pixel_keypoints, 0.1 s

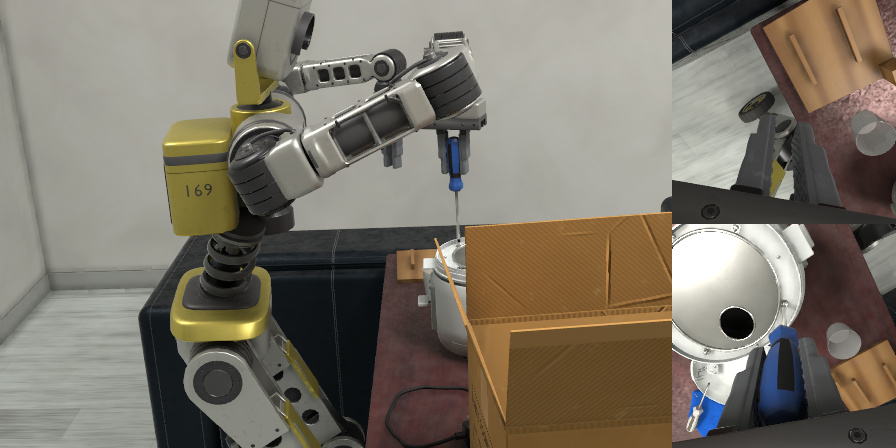R 213 -103 1736, 9 94 32, -91 -6 42, 24. L 122 -134 2087, 6 94 33, 71 19 -67, 15. Base. Camera 817, -7 -94 -33

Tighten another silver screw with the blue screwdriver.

R615319503622419503613417501 L553324500
